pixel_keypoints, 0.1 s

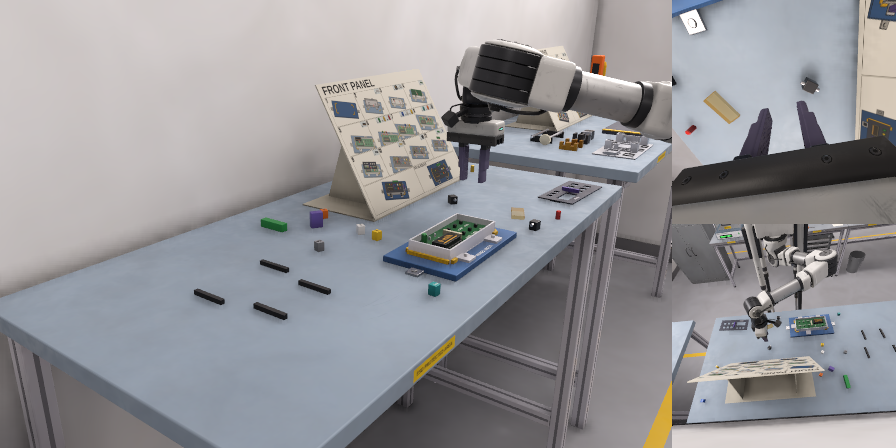R 297 -105 1327, 2 95 32, -79 -18 58, 32. Base. Camera 416, 0 -94 -34

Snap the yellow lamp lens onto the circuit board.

R643337544650418543629414542 B500500500
